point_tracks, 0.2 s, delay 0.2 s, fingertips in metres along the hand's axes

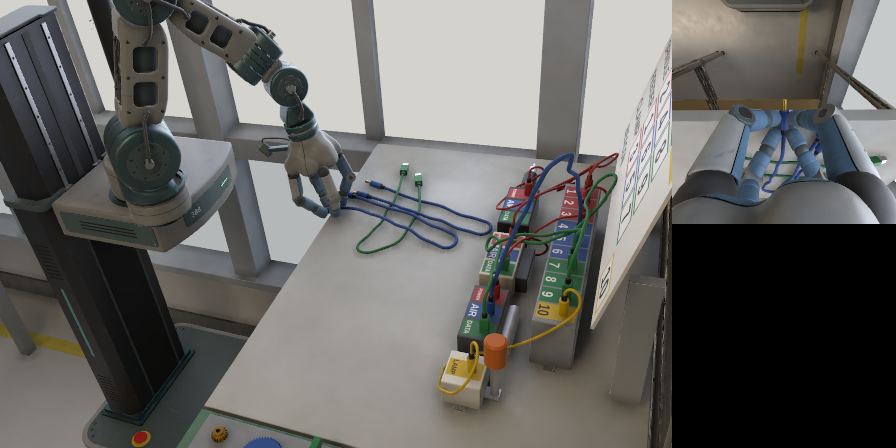R -10 -36 1337, 30 81 50, 89 -43 16, 18, tips 0 -18 158, 19 0 158, 0 18 157, -18 0 158. Base. Camera 1634, -12 -80 -59
0: (309.9, 151.3, 1.276)
1: (321.1, 208.6, 1.334)
2: (338.3, 200.3, 1.340)
3 thumb: (0.000, -0.018, 0.158)
4 index: (0.019, 0.000, 0.158)
5 middle: (0.000, 0.018, 0.157)
6 ring: (-0.018, 0.000, 0.158)
base: (0.000, 0.000, 0.000)

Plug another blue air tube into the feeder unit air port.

0: (295.0, 156.5, 1.298)
1: (320.1, 212.0, 1.340)
2: (335.5, 201.1, 1.343)
3 thumb: (0.000, -0.018, 0.157)
4 index: (0.017, 0.000, 0.158)
5 middle: (0.000, 0.019, 0.157)
